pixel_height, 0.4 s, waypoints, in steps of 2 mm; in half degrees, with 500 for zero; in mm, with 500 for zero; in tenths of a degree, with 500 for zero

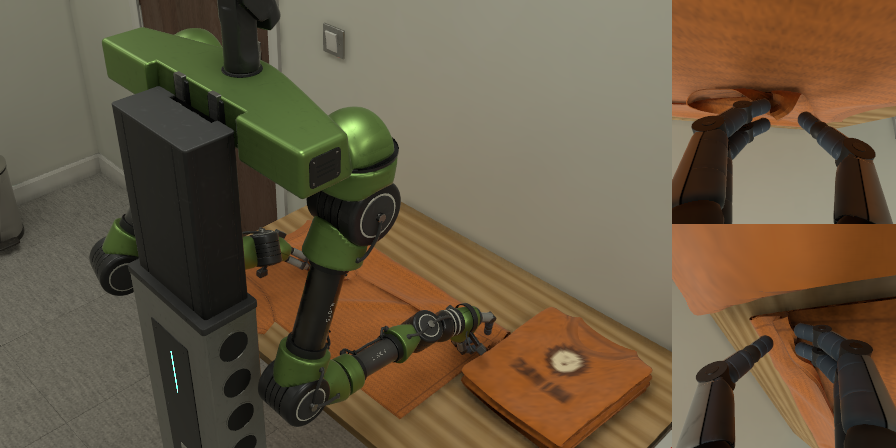R 330 1292 1378, 47 76 44, -72 62 -30, 22, tips 0 -20 145, 12 19 146, -12 19 146. L -94 1289 1677, 54 67 51, -68 0 73, 29, tips 0 24 145, 12 -23 147, -12 -22 146. Base. Camera 2109, 0 58 82, 100 0 0

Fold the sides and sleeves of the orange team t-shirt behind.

R479336409500500500499t500500500i500501500m500501500 L299256410t500499500i500500500m500499500 B500500500
